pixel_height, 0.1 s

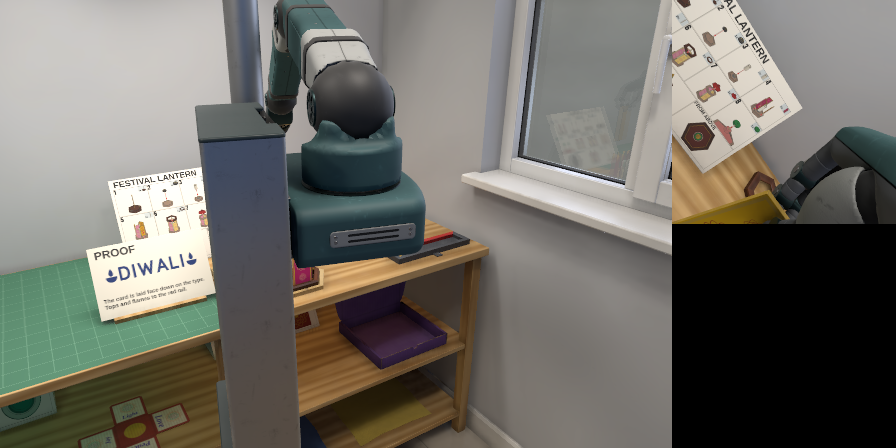R -174 384 1446, 19 96 19, -53 -6 85, 0, tips 15 39 124, 21 53 125, 4 54 125. Base. Camera 729, -1 37 93, 100 1 0

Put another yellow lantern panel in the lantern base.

R276175307501500501500t502513495i499490496m500494497
